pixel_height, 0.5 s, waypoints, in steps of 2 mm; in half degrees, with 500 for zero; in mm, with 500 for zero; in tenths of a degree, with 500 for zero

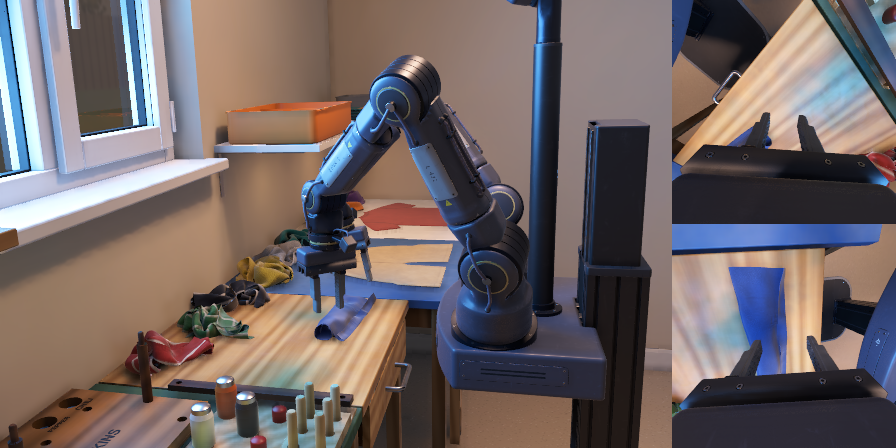R 26 496 1532, 21 98 -5, 95 -21 -25, 64. L -33 462 1267, 0 100 0, -90 0 -43, 39. Base. Camera 1353, -1 23 97, 100 4 0

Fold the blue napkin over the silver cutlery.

R341297404505499521497 L327303445 B500500500
